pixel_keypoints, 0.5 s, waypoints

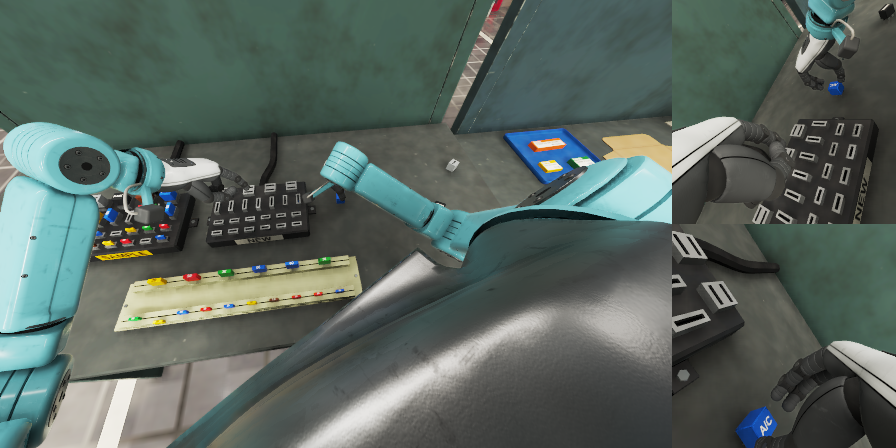R 10 -95 626, 18 46 87, -25 -83 49, 36, tips 15 21 124, 24 73 126, 7 72 125. L -237 -39 459, 0 54 84, -46 75 -48, 0, tips 33 -78 95, 29 -110 122, 6 -40 64. Base. Camera 528, 0 -54 -84

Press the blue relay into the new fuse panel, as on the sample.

R500399494507454502498438491t500500500i500500500m500500500 L352402500381475500388465500t500500500i500500500m500500500 B500501500
